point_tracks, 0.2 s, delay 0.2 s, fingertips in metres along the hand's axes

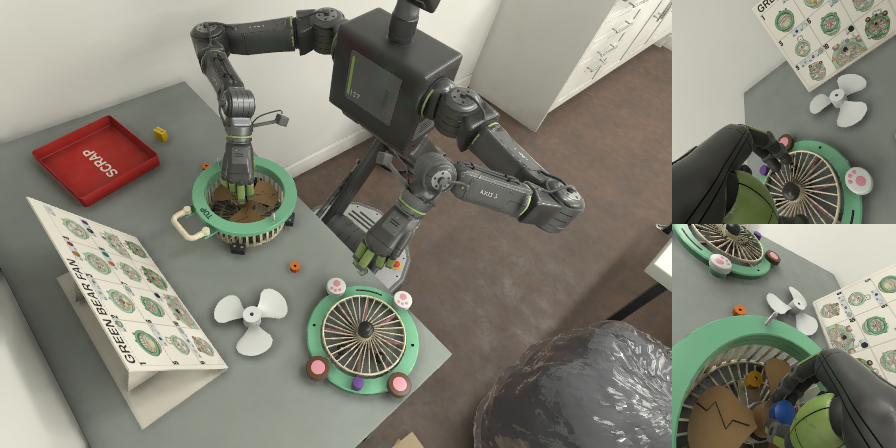R -226 -80 1121, -12 58 81, 7 82 -57, 17, tips 18 31 124, 23 61 125, 5 64 125, -10 40 61, -21 40 55. L 77 70 924, -12 60 79, 68 -53 51, 54, tips 15 -12 124, 24 -81 125, 6 -81 125, -10 -40 66, -21 -39 60. Base. Camera 962, 12 -60 -79
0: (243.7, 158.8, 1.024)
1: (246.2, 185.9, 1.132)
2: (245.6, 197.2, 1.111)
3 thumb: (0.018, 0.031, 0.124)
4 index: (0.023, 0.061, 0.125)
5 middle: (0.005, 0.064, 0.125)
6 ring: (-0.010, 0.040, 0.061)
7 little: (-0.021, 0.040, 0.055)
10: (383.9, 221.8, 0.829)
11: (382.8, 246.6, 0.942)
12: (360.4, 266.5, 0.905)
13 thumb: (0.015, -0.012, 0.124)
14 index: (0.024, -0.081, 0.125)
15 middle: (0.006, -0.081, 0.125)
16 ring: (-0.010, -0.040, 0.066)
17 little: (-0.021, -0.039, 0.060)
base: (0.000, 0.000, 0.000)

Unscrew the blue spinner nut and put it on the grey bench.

0: (242.7, 157.8, 1.022)
1: (242.1, 188.4, 1.122)
2: (247.8, 193.6, 1.114)
3 thumb: (0.017, 0.047, 0.118)
4 index: (0.022, 0.053, 0.122)
5 middle: (0.005, 0.055, 0.122)
6 ring: (-0.010, 0.040, 0.058)
7 little: (-0.021, 0.040, 0.053)
10: (383.9, 222.0, 0.829)
11: (382.9, 246.8, 0.942)
12: (360.5, 266.8, 0.905)
14 index: (0.024, -0.082, 0.125)
